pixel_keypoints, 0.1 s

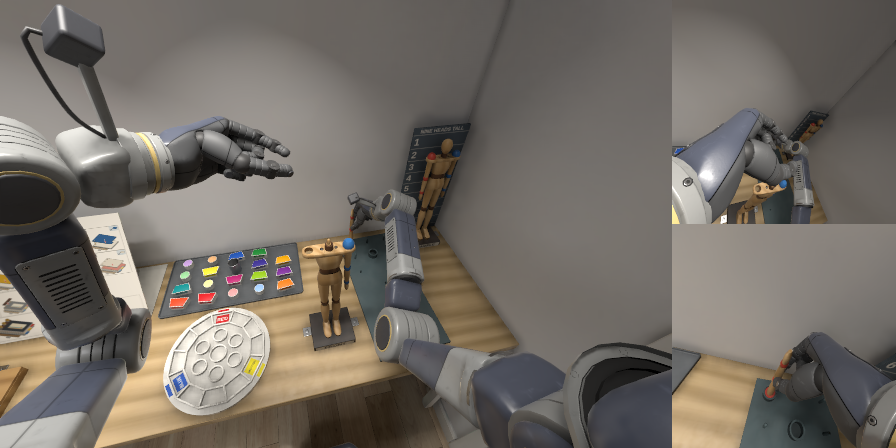R 56 0 849, -38 64 67, -3 -74 68, 2, tips 16 35 125, 16 59 126, 6 45 62, -10 43 56, -22 42 51. L -74 -86 349, 89 18 43, 21 67 -71, 20, tips 15 -22 124, 15 -71 126, 7 -43 74, -10 -40 66, -21 -39 60. Base. Camera 1498, 0 -73 -69

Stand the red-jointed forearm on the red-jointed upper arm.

R533460501516504497516494505t500498500i500502500m500500500r500500500l500500500 L343359501t500500500i500500499m500500500r500500499l500500500 B500500500
